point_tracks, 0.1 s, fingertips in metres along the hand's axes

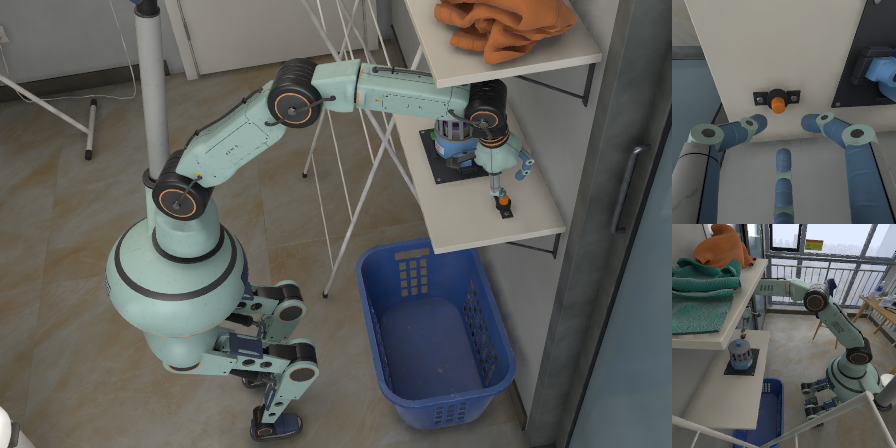R 350 -92 1589, 32 50 81, 32 -86 41, 42, tips 0 -29 147, 25 15 146, -25 14 147. Base. Camera 1245, -9 -66 -75
0: (495.2, 144.8, 1.493)
1: (500.3, 191.1, 1.577)
2: (507.1, 166.2, 1.602)
3 thumb: (0.000, -0.029, 0.147)
4 index: (0.025, 0.015, 0.146)
5 middle: (-0.025, 0.014, 0.147)
base: (0.000, 0.000, 0.000)

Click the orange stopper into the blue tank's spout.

0: (497.1, 147.2, 1.497)
1: (500.9, 192.2, 1.583)
2: (507.1, 169.8, 1.606)
3 thumb: (0.000, -0.024, 0.147)
4 index: (0.021, 0.013, 0.146)
5 middle: (-0.021, 0.012, 0.147)
